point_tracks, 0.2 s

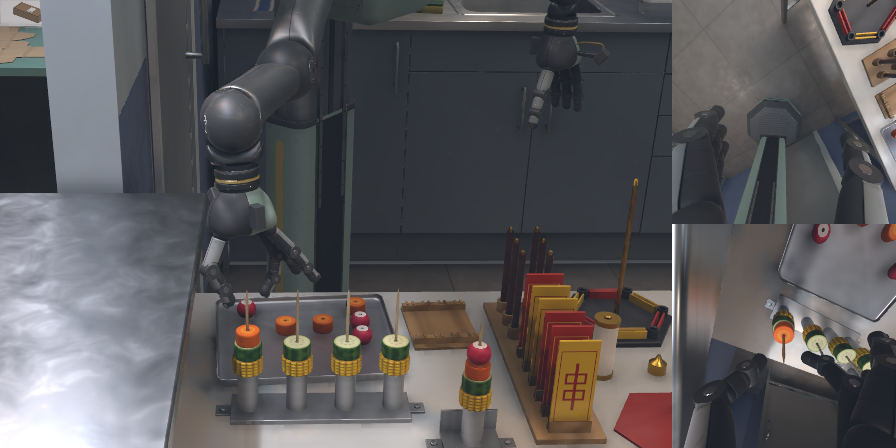R -122 91 1408, 5 96 29, 84 -20 51, 39, tips 0 -29 145, 23 93 136, 0 28 146, -23 95 136. L 402 -213 1918, -2 91 41, -57 32 -75, 126, tips 0 76 145, 23 -74 147, 0 -74 147, -23 -74 147. Base. Camera 855, 2 -91 -41
0: (238.9, 205.3, 1.373)
1: (226.9, 294.3, 1.393)
2: (264.6, 284.2, 1.423)
3: (0.000, -0.029, 0.145)
4: (0.023, 0.093, 0.136)
5: (0.000, 0.028, 0.146)
6: (-0.023, 0.095, 0.136)
10: (557.2, 46.3, 1.869)
11: (533.4, 118.9, 1.863)
12: (565.8, 100.3, 1.973)
13: (0.000, 0.076, 0.145)
14: (0.023, -0.074, 0.147)
15: (0.000, -0.074, 0.147)
16: (-0.023, -0.074, 0.147)
base: (0.000, 0.000, 0.000)

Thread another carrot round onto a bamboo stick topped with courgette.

0: (238.7, 194.7, 1.367)
1: (226.7, 284.3, 1.387)
2: (264.6, 274.3, 1.417)
3: (0.000, -0.030, 0.145)
4: (0.023, 0.101, 0.130)
5: (0.000, 0.027, 0.146)
6: (-0.023, 0.101, 0.130)
10: (557.2, 46.3, 1.869)
11: (533.3, 118.9, 1.863)
12: (565.7, 100.4, 1.973)
